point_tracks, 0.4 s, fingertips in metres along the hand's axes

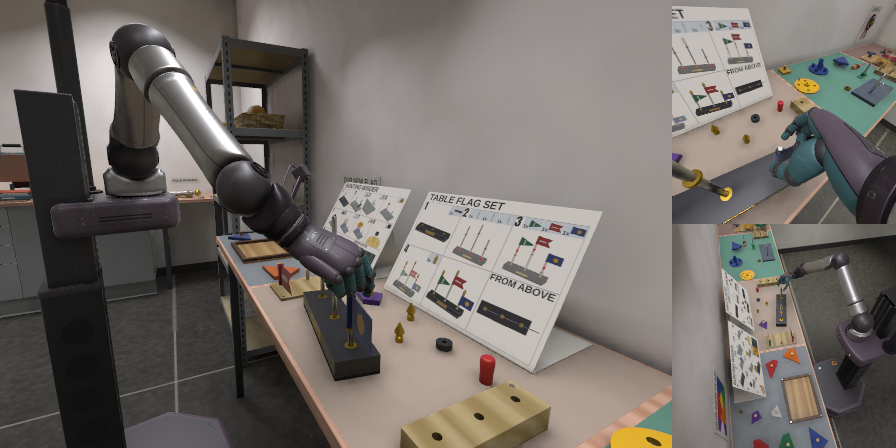R 25 107 550, 25 77 59, 88 8 -47, 25, tips 15 19 124, 15 74 126, 7 44 69, -10 41 61, -22 40 55. Base. Camera 353, 0 -98 -19
0: (331.7, 232.9, 0.479)
1: (338.0, 284.5, 0.561)
2: (362.1, 289.1, 0.539)
3 thumb: (0.015, 0.019, 0.124)
4 index: (0.015, 0.074, 0.126)
5 middle: (0.007, 0.044, 0.069)
6 ring: (-0.010, 0.041, 0.061)
7 little: (-0.022, 0.040, 0.055)
base: (0.000, 0.000, 0.000)

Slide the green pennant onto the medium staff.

0: (331.4, 218.7, 0.475)
1: (337.5, 272.6, 0.557)
2: (362.3, 276.9, 0.535)
4 index: (0.015, 0.075, 0.125)
5 middle: (0.007, 0.044, 0.074)
6 ring: (-0.010, 0.041, 0.064)
7 little: (-0.021, 0.039, 0.058)
